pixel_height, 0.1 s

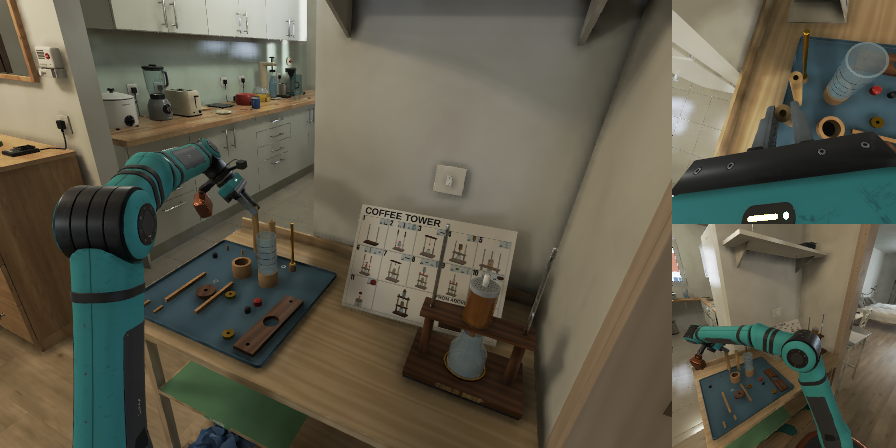R -243 479 1060, 65 76 0, -1 0 -100, 20. Base. Camera 676, 2 44 90, 100 -4 0

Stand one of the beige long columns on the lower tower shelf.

R254195251500500502492 B500500500
